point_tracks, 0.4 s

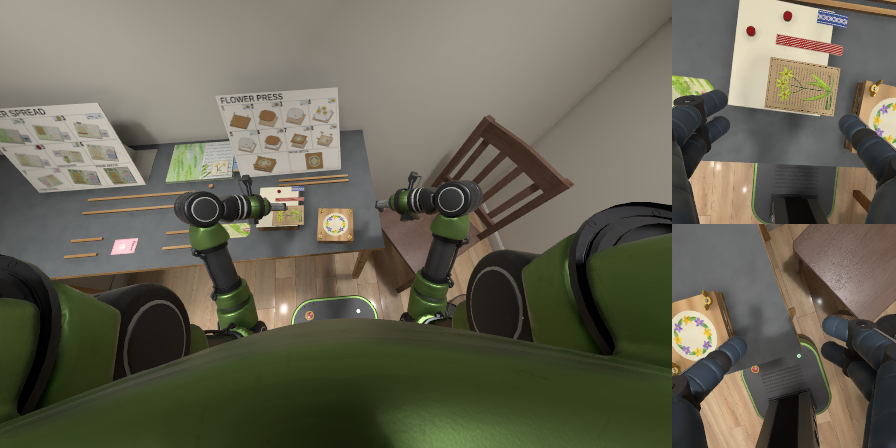R 178 -38 686, -3 13 99, 98 18 0, 60, tips 0 -39 146, 12 38 146, -12 37 147. L -212 -43 688, 1 -1 100, 99 -11 -2, 88, tips 0 54 146, 12 -52 147, -12 -52 147. Base. Camera 781, 0 -41 -91
0: (406.5, 201.8, 0.567)
1: (380.3, 208.1, 0.686)
2: (405.9, 212.8, 0.686)
3: (0.000, -0.039, 0.146)
4: (0.012, 0.038, 0.146)
5: (-0.012, 0.037, 0.147)
10: (250.8, 206.9, 0.568)
11: (283.5, 207.2, 0.688)
12: (248.6, 211.0, 0.689)
13: (0.000, 0.054, 0.146)
14: (0.012, -0.052, 0.147)
15: (-0.012, -0.052, 0.147)
base: (0.000, 0.000, 0.000)

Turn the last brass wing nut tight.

done
